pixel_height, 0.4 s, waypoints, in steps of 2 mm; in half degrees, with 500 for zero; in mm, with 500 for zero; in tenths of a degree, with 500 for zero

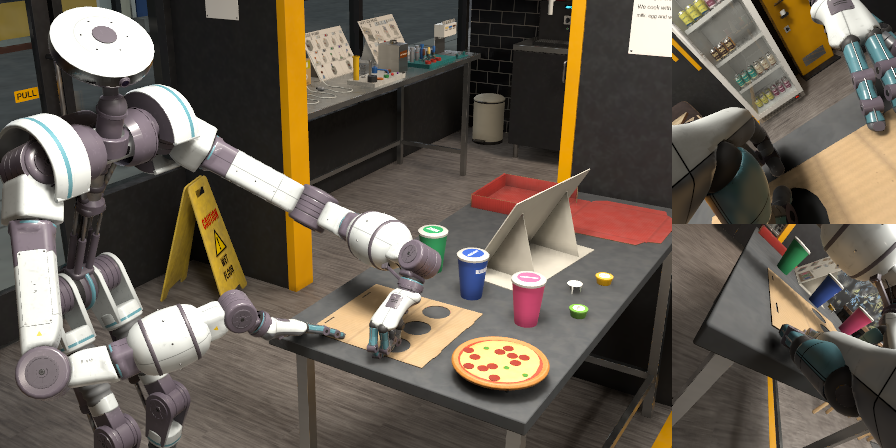R -115 1095 1790, 25 97 -4, 80 -18 57, 37, tips 72 128 92, 37 179 117, 6 191 124. L 105 1058 1775, -2 100 -2, 58 3 81, 4, tips 24 -42 133, 26 -77 135, 9 -55 80. Base. Camera 1878, -1 37 93, 100 2 0

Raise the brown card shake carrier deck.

R296370385495500506485t501500500i501486514m501489512 L385347419491501489496t502486493i502513493m500499499 B500500500
